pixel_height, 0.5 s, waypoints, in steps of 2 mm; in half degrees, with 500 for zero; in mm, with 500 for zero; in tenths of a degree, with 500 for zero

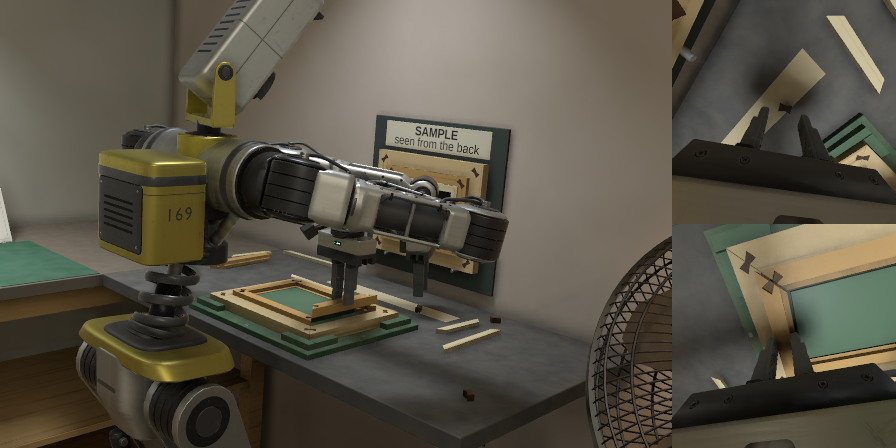R 41 405 1407, 0 100 0, -70 0 71, 20. L 210 425 1587, 6 100 3, -28 5 -96, 42. Base. Camera 1339, 1 19 98, 100 -7 0

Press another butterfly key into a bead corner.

R340303459500500500480 L418302439500500500460
